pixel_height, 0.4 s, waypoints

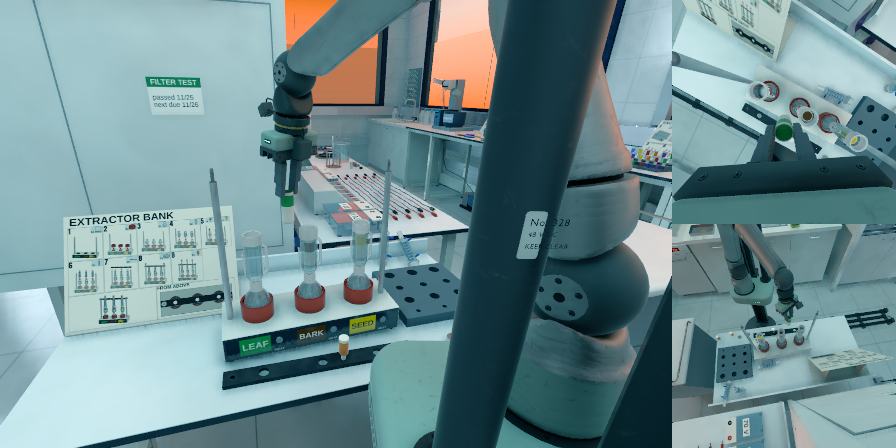R -101 186 672, -13 99 11, 64 0 77, 26. Base. Camera 569, 0 36 93, 100 -1 0

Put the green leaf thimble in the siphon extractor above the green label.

R247196366500480501474 B500500500
